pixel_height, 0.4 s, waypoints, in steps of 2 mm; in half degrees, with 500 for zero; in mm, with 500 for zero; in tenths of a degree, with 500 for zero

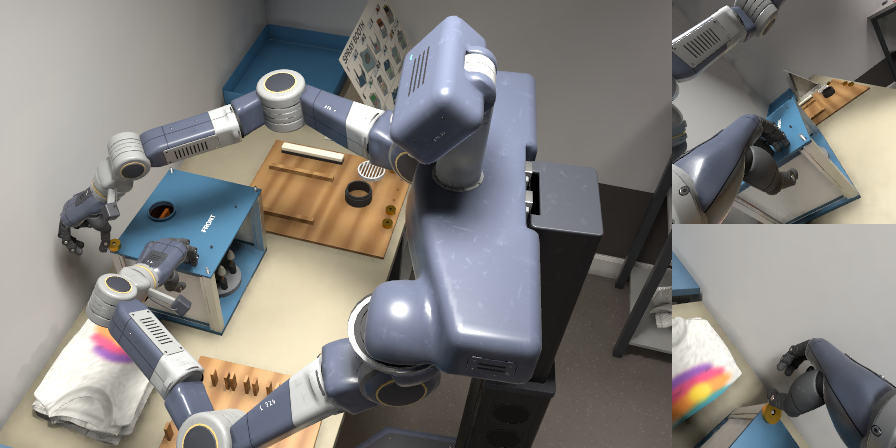R -483 1041 947, 0 100 -1, -100 0 -9, 31, tips 21 25 124, 24 71 125, 6 71 126, -10 40 66, -21 39 60. L -291 1054 887, 13 91 40, -28 42 -86, 35, tips 15 -22 124, 21 -71 125, 4 -73 126, -12 -72 121, -27 -73 109. Base. Camera 2055, 0 72 69, 100 0 0

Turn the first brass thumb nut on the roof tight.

R102238506500500500502t491498500i500499500m500500500r500500499l500500500 L185274497498499500499t500499500i500500500m500503500r500501500l500500500 B500500500
